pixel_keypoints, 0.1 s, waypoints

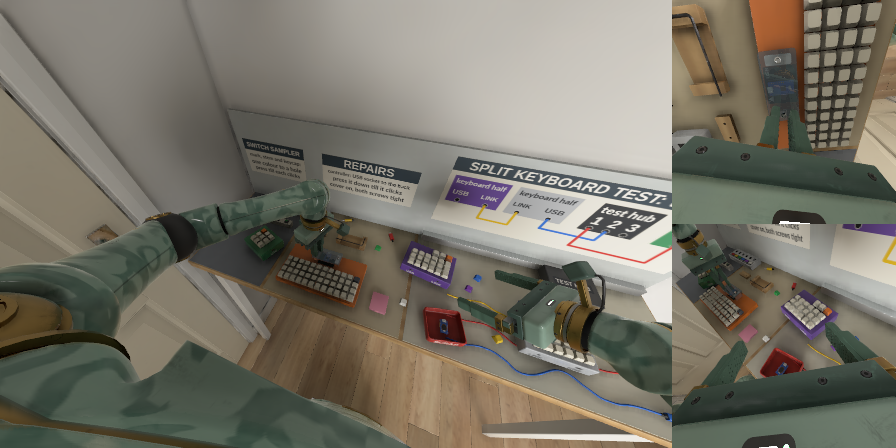R 301 133 455, -42 -12 90, 86 -37 35, 110. L -57 78 675, -1 68 73, -63 56 -53, 13. Base. Head 21 47. Camera 597, 0 -68 -73

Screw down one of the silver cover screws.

R724640499625620499665575499 L478496501477543498483531503 B500500500 E500500
